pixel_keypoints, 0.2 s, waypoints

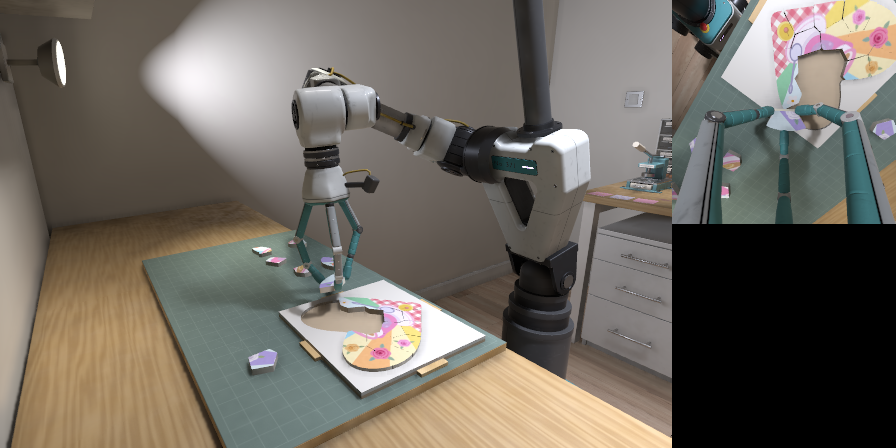R -1 98 735, 10 96 26, -76 24 -60, 37, tips 0 -23 199, 22 13 199, -22 13 199. Base. Camera 1169, -3 -96 -28

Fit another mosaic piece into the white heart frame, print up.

R485493477505586463483595493t500508498i489494497m511494497 B500500500
